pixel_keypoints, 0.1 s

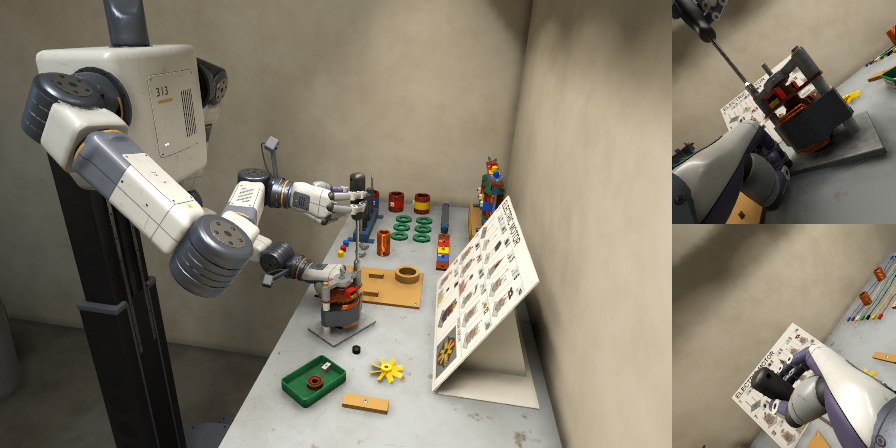R 44 -60 979, 89 -5 44, 43 39 -82, 25, tips 16 23 125, 25 63 126, 2 64 126, -10 43 56, -22 41 51. L 32 200 1128, 59 80 6, -70 48 53, 0, tips 21 -44 80, 17 -48 125, 6 -44 74, -10 -41 66, -22 -39 60. Base. Camera 644, -1 -92 -39

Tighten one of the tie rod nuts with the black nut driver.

R470459495518452493525460506t503533489i497485495m503480490r500500500l500500500 L484570506508630508514625508t500500500i503516493m500500500r500500500l500500499 B500500500
